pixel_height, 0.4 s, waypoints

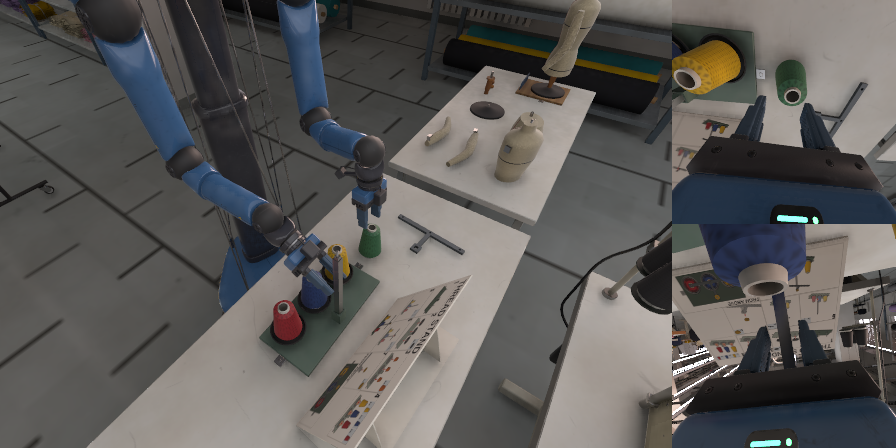R -13 707 458, 71 47 -52, 59 0 81, 40. L 87 718 684, 6 100 -5, 66 0 75, 49. Base. Camera 884, -1 74 68, 100 1 0

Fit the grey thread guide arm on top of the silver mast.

R330278185500500500500 L390219133501439503495 B500500500
